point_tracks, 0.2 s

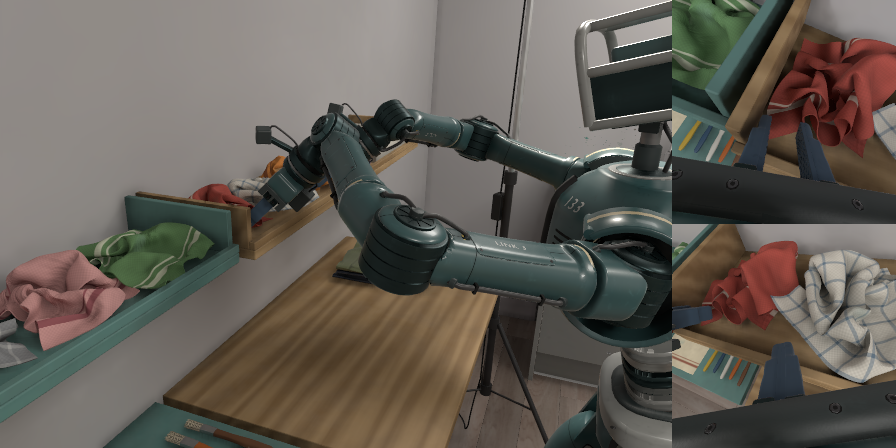R -54 -71 1081, -79 60 12, -11 -33 94, 0. L -146 -7 953, -69 62 38, 21 -33 92, 28. Base. Camera 1509, 1 -94 -33
0: (356.2, 148.1, 1.067)
1: (307.2, 187.9, 1.072)
2: (306.6, 185.1, 1.091)
10: (296.4, 173.0, 0.908)
11: (254.5, 214.3, 0.976)
12: (244.5, 223.4, 0.931)
base: (0.000, 0.000, 0.000)

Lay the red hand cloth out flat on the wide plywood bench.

0: (356.1, 148.1, 1.067)
1: (307.2, 187.9, 1.072)
2: (306.6, 185.1, 1.091)
10: (293.3, 174.8, 0.911)
11: (252.0, 216.3, 0.979)
12: (241.9, 225.3, 0.934)
